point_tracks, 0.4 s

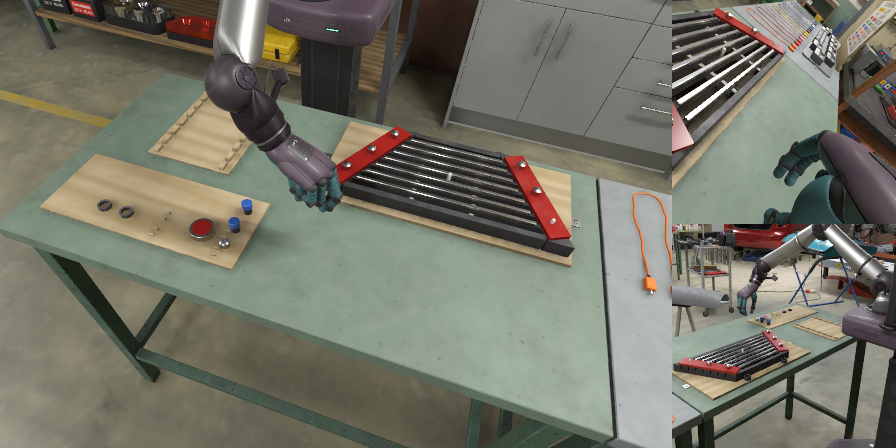R -42 -45 755, -4 64 77, 94 27 -18, 31, tips 15 23 125, 24 70 126, 6 70 125, -10 41 66, -22 39 60. Base. Camera 1525, 4 -63 -77
0: (310.9, 144.0, 0.663)
1: (297.7, 193.5, 0.760)
2: (325.0, 201.2, 0.750)
3: (0.015, 0.023, 0.125)
4: (0.024, 0.070, 0.126)
5: (0.006, 0.070, 0.125)
6: (-0.010, 0.041, 0.066)
7: (-0.022, 0.039, 0.060)
base: (0.000, 0.000, 0.000)

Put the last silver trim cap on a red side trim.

0: (233.6, 152.0, 0.648)
1: (229.6, 201.8, 0.744)
2: (257.0, 208.9, 0.736)
3: (0.015, 0.024, 0.125)
